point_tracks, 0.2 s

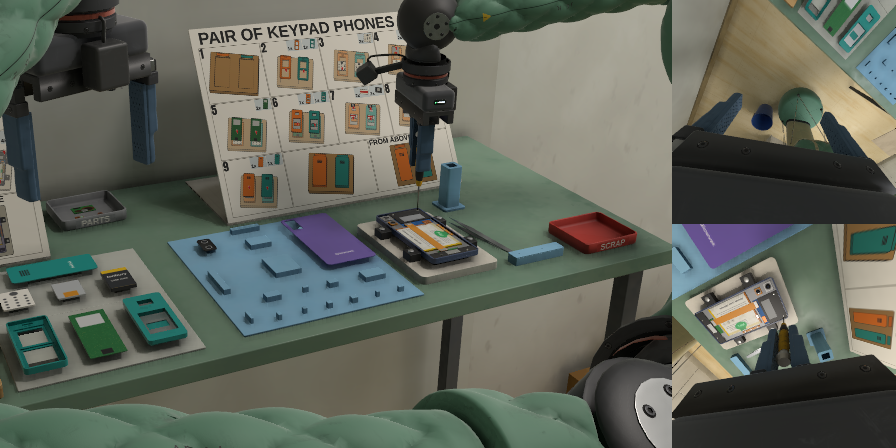R 124 -94 1438, -2 91 42, -30 -41 86, 15. L -212 -50 837, -2 91 41, 64 -30 71, 110. Camera 604, 3 -91 -41
0: (423.9, 80.2, 1.388)
1: (423.5, 163.4, 1.423)
2: (414.6, 155.1, 1.453)
10: (75.7, 25.7, 0.789)
11: (146.5, 146.7, 0.883)
12: (21.6, 185.7, 0.791)

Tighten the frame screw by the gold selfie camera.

0: (424.1, 82.3, 1.389)
1: (421.6, 163.7, 1.431)
2: (416.4, 158.8, 1.448)
10: (75.9, 25.8, 0.788)
11: (146.5, 146.8, 0.883)
12: (21.6, 185.7, 0.791)
